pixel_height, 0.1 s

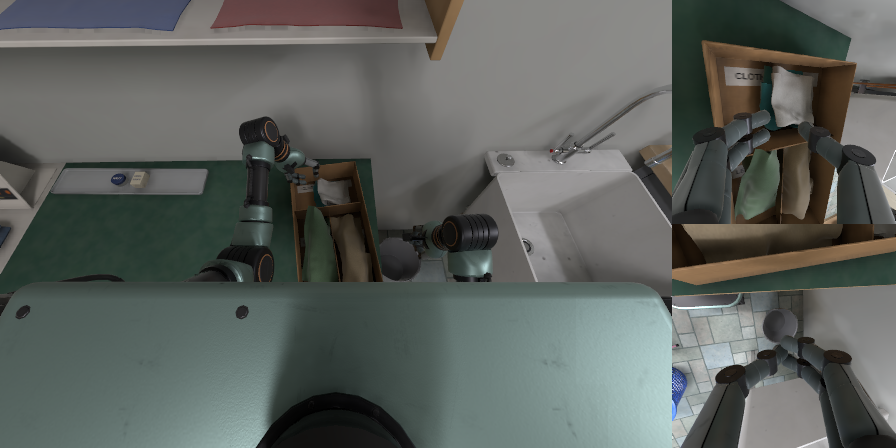R 232 613 213, -5 97 25, 0 -25 97, 0, tips 0 -4 145, 12 5 146, -12 4 146. L -91 616 448, 39 91 14, 90 -41 12, 31, tips 0 25 146, 12 -23 146, -12 -23 146. Base. Head 0 66. Camera 770, 0 91 41, 100 0 0

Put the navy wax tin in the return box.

R416242157500500500501t500502500i500499500m500499499 L308175154500500500499t500500500i500500500m500500500 B500503500
